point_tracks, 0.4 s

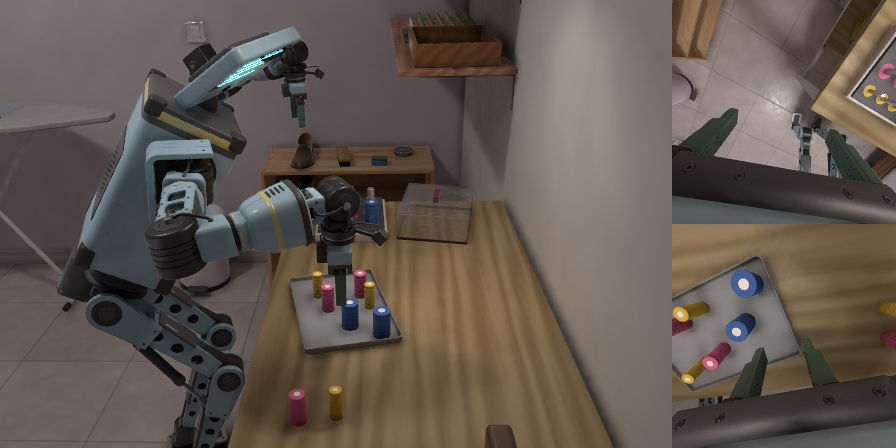R 10 139 1334, 3 90 43, 2 43 -90, 44. L -121 -337 2110, 4 91 42, 24 40 -89, 110. Base. Camera 828, -3 -91 -42
0: (338.0, 238.7, 1.282)
1: (339.6, 283.3, 1.363)
2: (340.3, 300.0, 1.305)
10: (294.6, 80.4, 2.059)
11: (301.2, 123.1, 2.052)
12: (293.5, 112.7, 2.167)
base: (0.000, 0.000, 0.000)

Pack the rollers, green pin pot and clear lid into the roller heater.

0: (334.7, 264.1, 1.189)
1: (336.6, 310.7, 1.269)
2: (337.1, 329.8, 1.211)
10: (294.6, 80.7, 2.060)
11: (301.2, 123.4, 2.052)
12: (293.5, 112.9, 2.167)
